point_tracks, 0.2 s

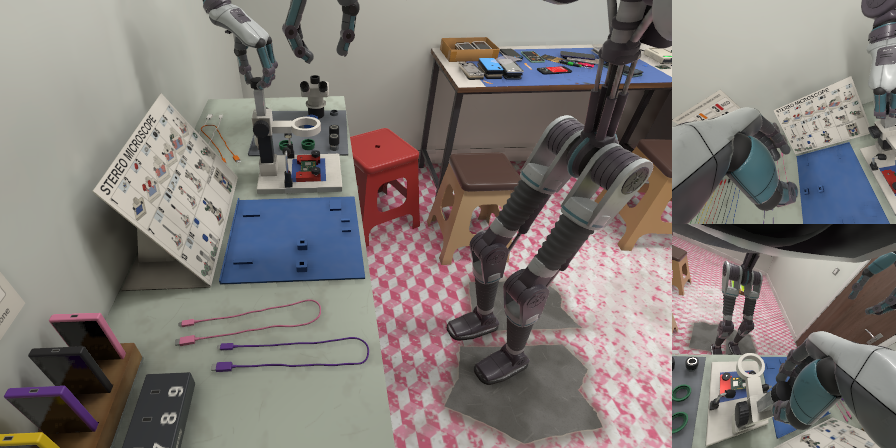R -198 -363 1013, 0 76 65, 82 37 -44, 28, tips 21 32 153, 34 80 155, 9 81 154. L -21 -315 723, 0 76 65, 94 -22 25, 47, tips 21 -24 153, 34 -92 155, 9 -92 154. Base. Camera 1478, -1 -76 -65
0: (248.9, 26.3, 0.935)
1: (248.8, 75.8, 1.023)
2: (262.9, 80.0, 1.002)
3: (0.021, 0.032, 0.153)
4: (0.034, 0.080, 0.155)
5: (0.009, 0.081, 0.154)
10: (321.4, -32.3, 0.645)
11: (340.8, 44.3, 0.732)
12: (305.0, 48.4, 0.715)
13: (0.021, -0.024, 0.153)
14: (0.034, -0.092, 0.155)
15: (0.009, -0.092, 0.154)
base: (0.000, 0.000, 0.000)

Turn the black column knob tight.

0: (249.4, 26.2, 0.934)
1: (253.4, 75.8, 1.023)
2: (259.1, 79.8, 1.003)
3: (0.023, 0.042, 0.151)
4: (0.033, 0.076, 0.154)
5: (0.009, 0.078, 0.153)
10: (321.6, -32.7, 0.646)
11: (340.9, 43.9, 0.732)
12: (305.2, 48.0, 0.715)
14: (0.034, -0.093, 0.155)
